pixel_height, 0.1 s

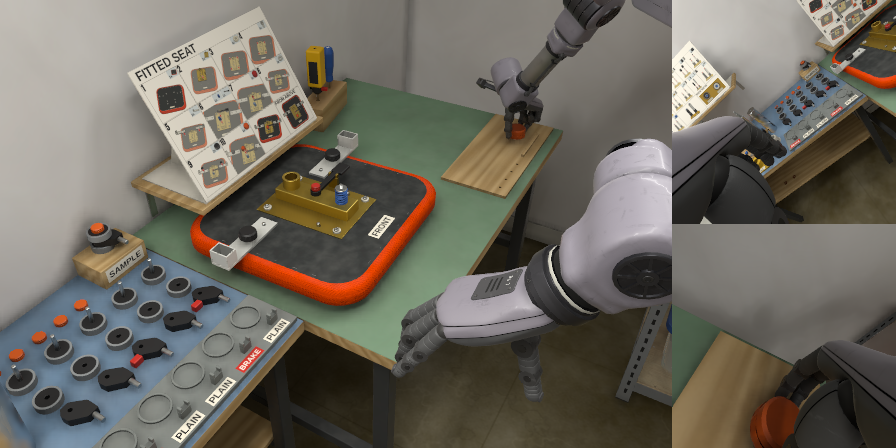R 468 871 1508, 0 100 0, 74 0 68, 47, tips 15 14 125, 23 76 126, 5 76 125, -11 40 66, -27 38 59. L 118 488 391, -4 100 -8, 87 0 -49, 96, tips 15 12 123, 26 -105 124, 5 -106 125, -16 -106 122, -40 -102 103. Base. Camera 893, -2 62 79, 100 3 0

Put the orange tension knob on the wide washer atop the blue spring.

R515128021500500500484t501513498i500495499m500496499r500500498l500500499 Lt500500500i500500500m500500500l500500500 B500500500
